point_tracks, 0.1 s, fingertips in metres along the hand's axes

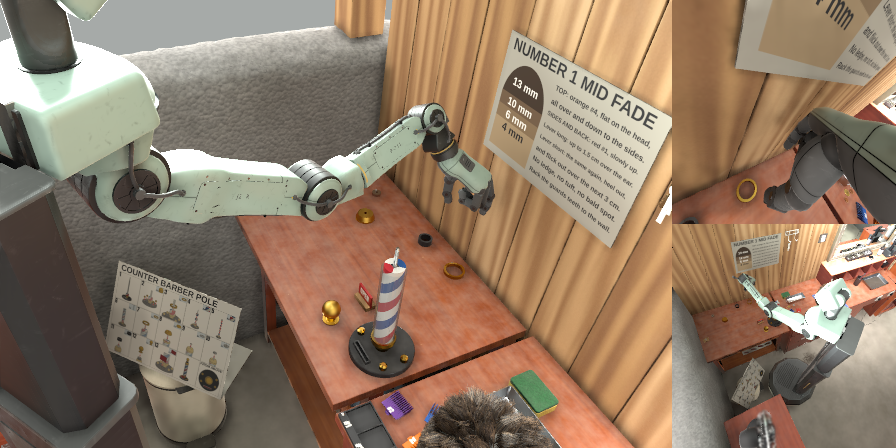R 328 -52 1380, 2 68 73, 88 33 -34, 47, tips 19 11 149, 19 101 150, 8 52 89, -13 49 80. Base. Camera 1836, 5 -77 -64
0: (472.9, 166.3, 1.292)
1: (452.6, 198.3, 1.391)
2: (478.0, 206.7, 1.369)
3 thumb: (0.019, 0.011, 0.149)
4 index: (0.019, 0.101, 0.150)
5 middle: (0.008, 0.052, 0.089)
6 ring: (-0.013, 0.049, 0.080)
base: (0.000, 0.000, 0.000)

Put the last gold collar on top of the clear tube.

0: (471.3, 172.6, 1.304)
1: (451.4, 203.9, 1.402)
2: (476.5, 212.3, 1.380)
3 thumb: (0.019, 0.010, 0.149)
6 ring: (-0.013, 0.049, 0.079)
